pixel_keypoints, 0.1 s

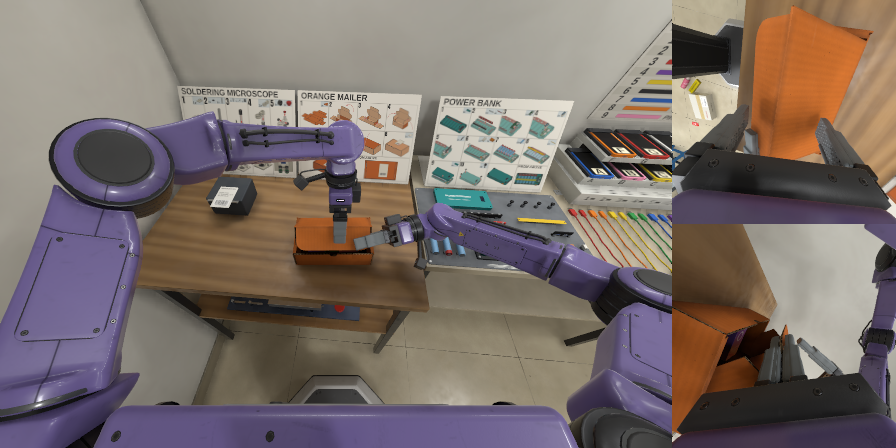R 58 48 592, -97 26 2, -1 4 -100, 6. L 9 1 602, -1 76 65, 1 -65 76, 94. Base. Head 0 52. Camera 1436, 0 -62 -78

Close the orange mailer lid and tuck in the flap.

R568509499521526493522528506 L503447520503485517503529521 B500500500 E500500
